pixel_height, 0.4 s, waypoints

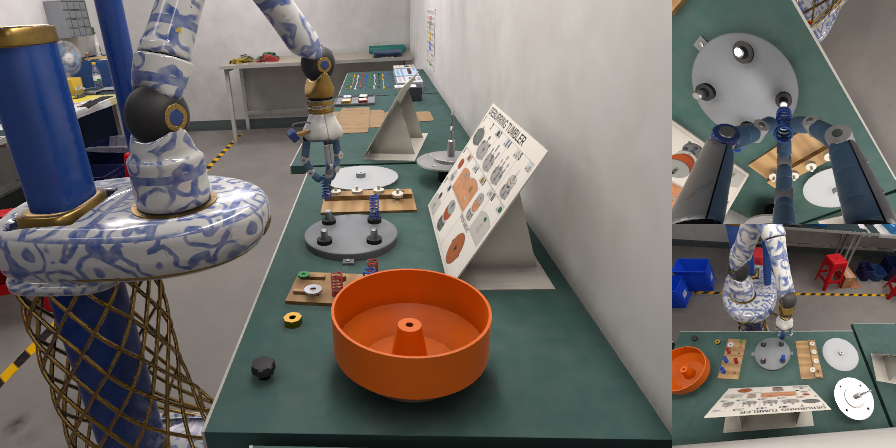R -45 367 1111, 0 100 -1, -29 0 96, 18, tips 0 -17 146, 15 8 147, -14 9 147. Base. Camera 506, -2 40 91, 100 6 0

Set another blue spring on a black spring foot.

R326182122500500500485t500509496i490494495m511493494 B500500500
